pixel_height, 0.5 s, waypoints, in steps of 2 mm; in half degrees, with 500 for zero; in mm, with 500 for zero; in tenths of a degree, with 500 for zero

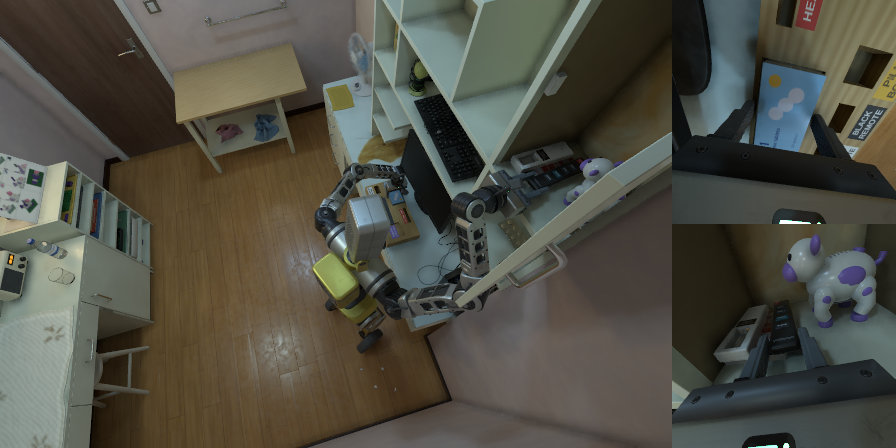R 457 708 448, 92 14 37, 37 0 -93, 40. L 218 1565 958, 0 100 0, -97 0 -25, 80. Base. Camera 1632, -7 89 44, 100 8 0

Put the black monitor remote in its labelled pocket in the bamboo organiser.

R527184467500500500490 L394189059499498502500 B500500500
